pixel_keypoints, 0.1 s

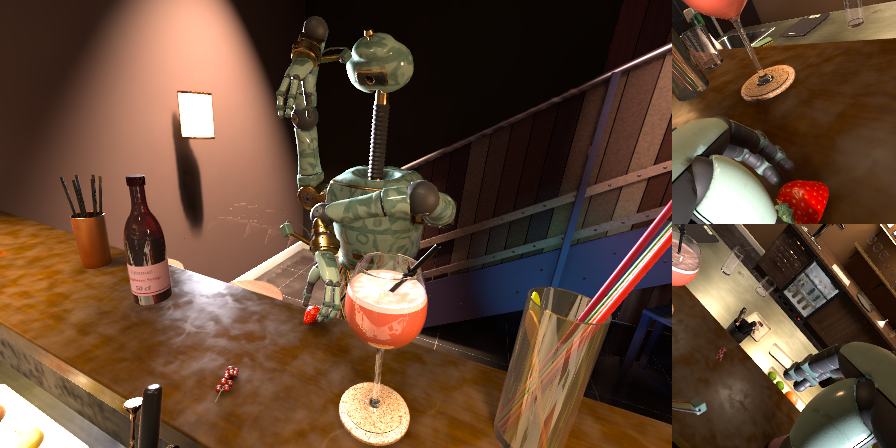R -80 -234 672, -4 95 31, -39 27 -88, 81, tips 13 -10 103, 18 89 104, 3 90 105. L -43 169 636, -35 93 7, -58 -28 76, 48, tips 13 -9 105, 18 -69 106, 4 -70 106. Camera 388, 5 -95 -31

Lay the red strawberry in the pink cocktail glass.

R462239500 L498548504469619500486641508t500499500i500499500m500500499
